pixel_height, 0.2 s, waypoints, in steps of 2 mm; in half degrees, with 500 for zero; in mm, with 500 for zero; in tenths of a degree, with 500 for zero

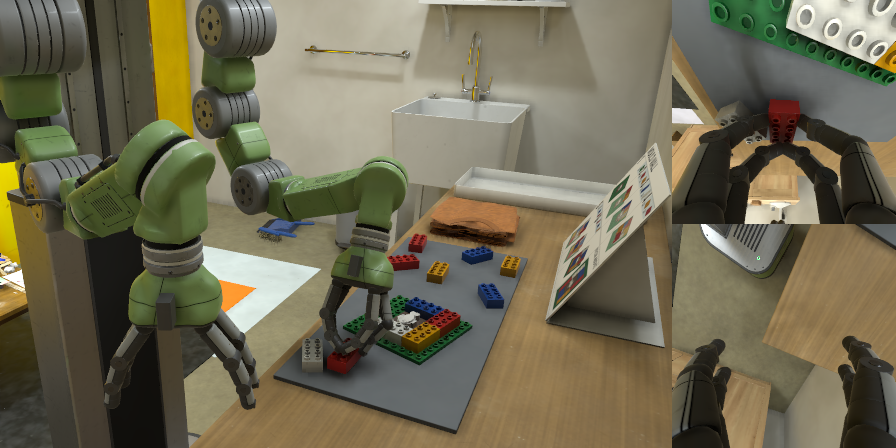R -162 406 564, 0 100 0, 100 0 2, 126, tips 18 -74 147, 18 74 147, -18 74 147, -18 -74 147. L 28 489 792, -19 89 -42, 90 0 -43, 25, tips 19 19 146, 18 -22 146, -18 -6 146, -18 4 146. Base. Camera 1333, 1 35 94, 100 -2 0

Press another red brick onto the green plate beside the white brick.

L350327434501504500485t500474488i500537481m500534476r500464473
